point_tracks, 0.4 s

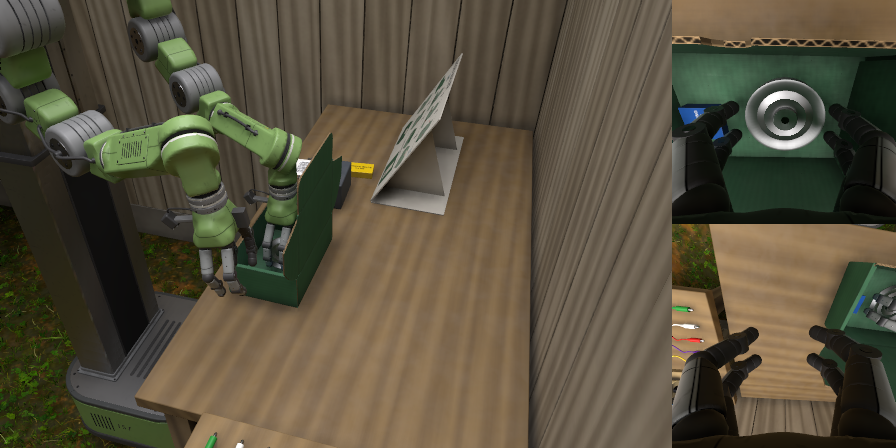R -171 86 966, 17 79 59, 13 -61 78, 56, tips 18 -36 146, 18 36 146, -18 36 147, -18 -36 146. L -113 52 1283, -1 79 61, 30 -58 75, 100, tips 18 58 147, 18 -58 146, -18 -60 146, -18 58 146. Base. Camera 1640, 0 -79 -61
0: (214.6, 217.6, 0.896)
1: (229.4, 288.5, 0.937)
2: (241.1, 258.6, 0.996)
3: (0.018, -0.036, 0.146)
4: (0.018, 0.036, 0.146)
5: (-0.018, 0.036, 0.147)
6: (-0.018, -0.036, 0.146)
10: (283.0, 203.2, 1.209)
11: (295.1, 230.2, 1.328)
12: (275.6, 262.6, 1.237)
13: (0.018, 0.058, 0.147)
14: (0.018, -0.058, 0.146)
15: (-0.018, -0.060, 0.146)
16: (-0.018, 0.058, 0.146)
base: (0.000, 0.000, 0.000)

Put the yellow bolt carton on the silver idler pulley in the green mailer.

0: (214.5, 217.4, 0.896)
1: (229.2, 288.5, 0.937)
2: (241.0, 258.3, 0.996)
5: (-0.018, 0.036, 0.146)
10: (279.3, 173.4, 1.165)
11: (292.0, 204.1, 1.284)
12: (271.7, 235.6, 1.194)
14: (0.018, -0.058, 0.147)
15: (-0.018, -0.059, 0.146)
